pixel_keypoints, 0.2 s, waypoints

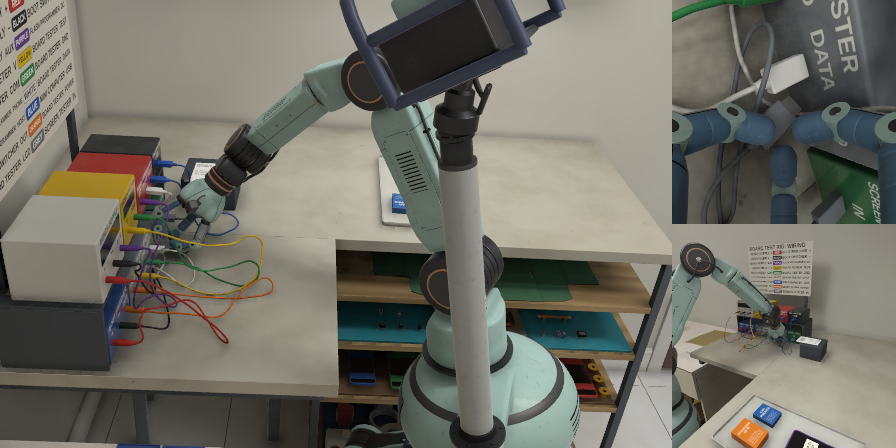R -338 33 1494, -67 71 20, -59 -68 43, 14, tips 0 -15 133, 13 7 133, -13 7 132. Base. Camera 1683, 6 -86 -51

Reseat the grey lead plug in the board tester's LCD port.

R370464503337538501327517503t500500500i500500499m500500500
